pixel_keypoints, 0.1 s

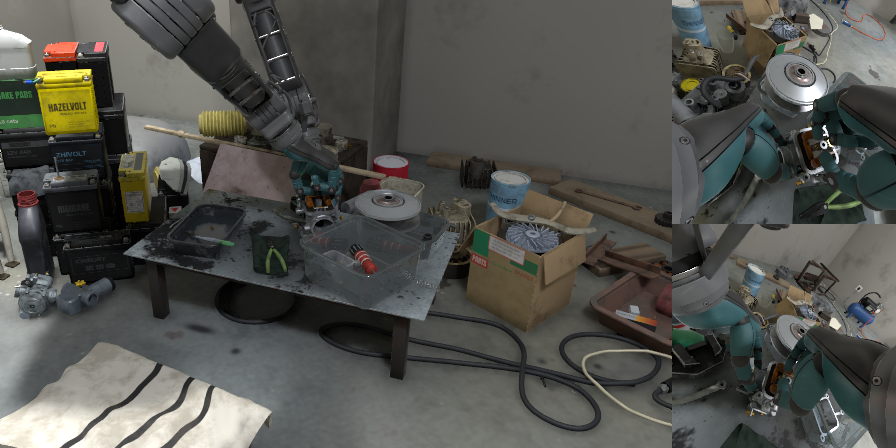R -37 -52 1273, -2 88 47, 99 -3 11, 5, tips 17 33 106, 18 62 108, 6 44 74, -10 40 66. L -41 -36 1323, -26 91 -32, -87 -37 -32, 17, tips 15 -24 124, 15 -68 125, 7 -45 62, -10 -43 56. Base. Camera 639, 2 -89 -46

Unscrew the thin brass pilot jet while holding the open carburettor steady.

R480373501472457505487460497t500500500i500500500m500500500r500500500 L495396501474469503484475499t499491498i501509498m500500500r500500500 B500500500
